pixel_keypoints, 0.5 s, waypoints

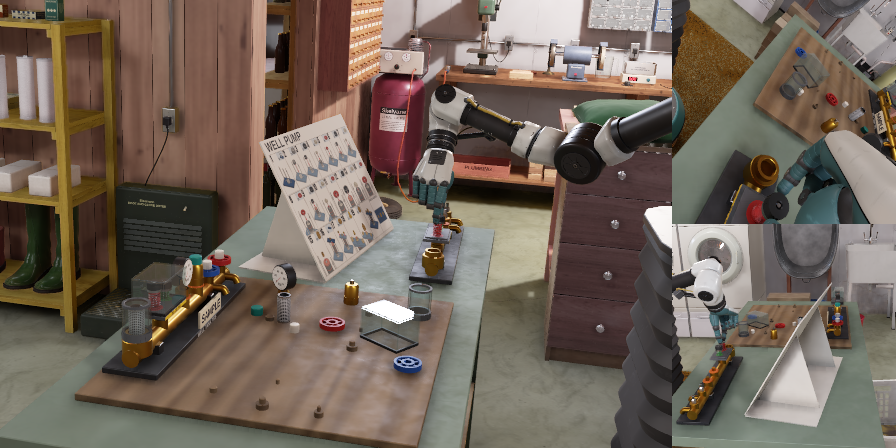R 215 -18 1812, -5 96 28, -28 26 -92, 13, tips 15 27 124, 15 67 125, 6 43 74, -10 40 65, -21 39 59. Base. Camera 1482, 4 -96 -28

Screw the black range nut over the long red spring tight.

R605404500604485496598488504t500507499i501488498m500500500r500500500l500500500 B500500500
